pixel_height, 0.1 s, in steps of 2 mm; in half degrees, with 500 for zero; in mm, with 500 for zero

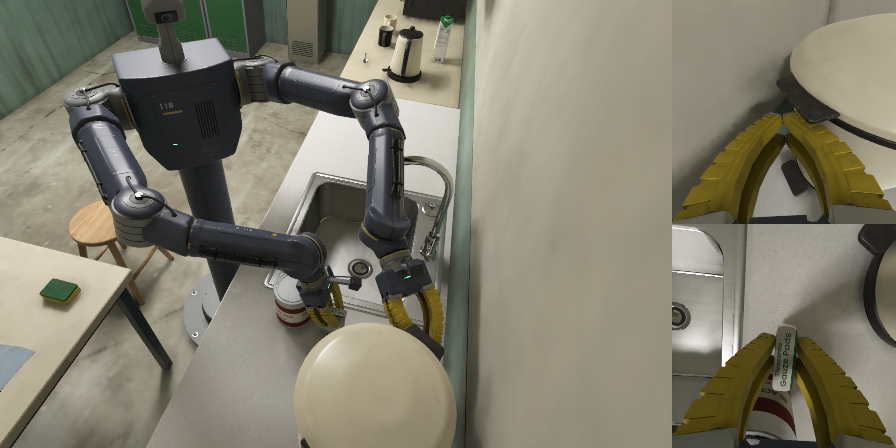R 36 907 505, 32 94 -9, -26 0 -97, 21. L 201 681 322, 32 38 -86, -94 0 -35, 0. Camera 1897, 4 74 67, 100 -5 0

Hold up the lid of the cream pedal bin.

R332311509499497498482 L430340620499500497501
